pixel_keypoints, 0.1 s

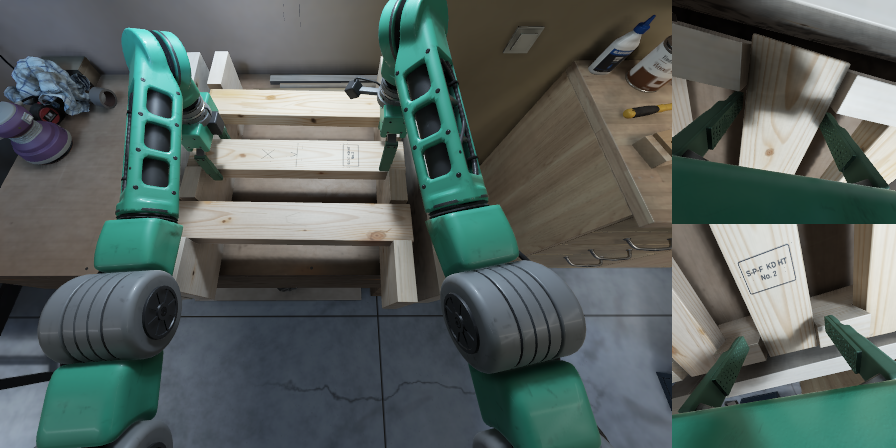R 109 -179 582, 1 37 93, 5 -93 36, 104. L -283 -167 634, 0 37 93, 1 -93 37, 104. Base. Camera 634, 0 -37 -93

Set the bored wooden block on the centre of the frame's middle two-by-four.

R589318476571418479572350481 L358339486388364489379427488 B500500500
